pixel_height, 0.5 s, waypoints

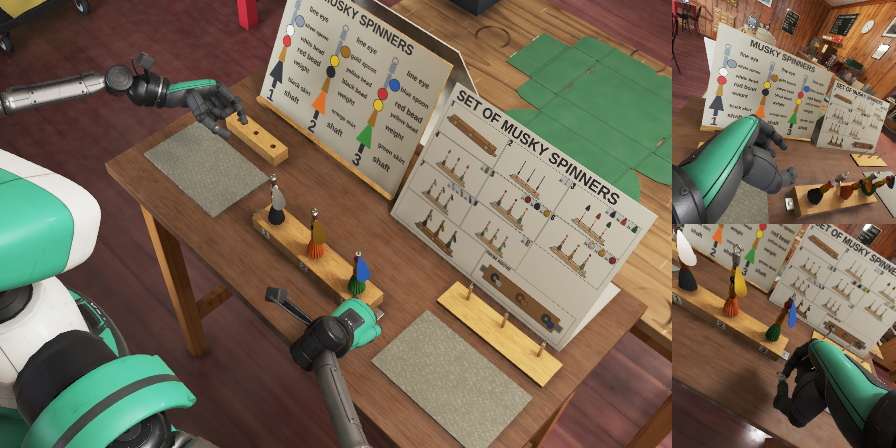R 15 1120 614, -12 98 17, 68 -4 74, 1, tips 18 35 106, 19 56 108, 7 45 64, -10 43 56, -22 42 51. L -188 1002 991, 68 50 -54, -63 1 -78, 17, tips 15 -24 124, 15 -70 125, 6 -43 74, -10 -40 66, -21 -39 60. Base. Camera 1181, 0 80 60, 100 -1 0

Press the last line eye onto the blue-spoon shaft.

R376350051520503525499t500502499i500496498m500499503r500499502l501499503 L232124179t500499500i500500500m500500499r500499499l500500500 B500500500
